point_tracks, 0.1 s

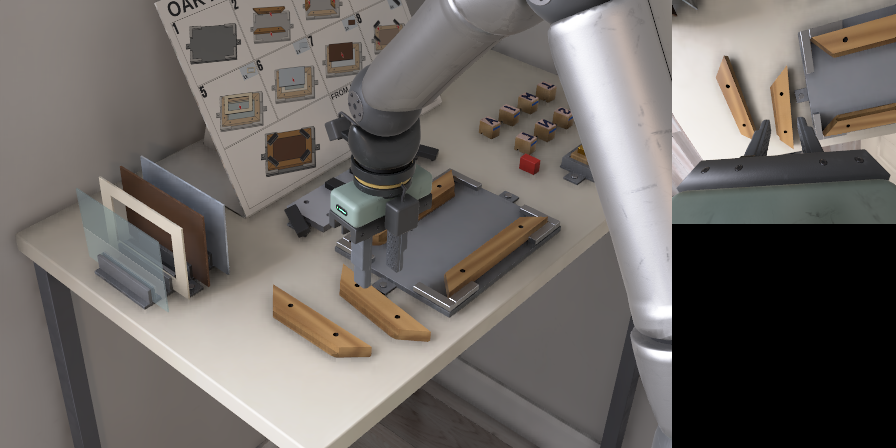R 49 50 1187, -1 80 60, 78 -36 50, 38. Camera 1665, 0 -80 -60
0: (381.4, 180.6, 1.116)
1: (358.3, 276.3, 1.173)
2: (396.5, 257.0, 1.202)

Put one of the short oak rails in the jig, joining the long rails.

0: (381.1, 185.8, 1.120)
1: (358.3, 281.0, 1.177)
2: (396.2, 261.6, 1.206)
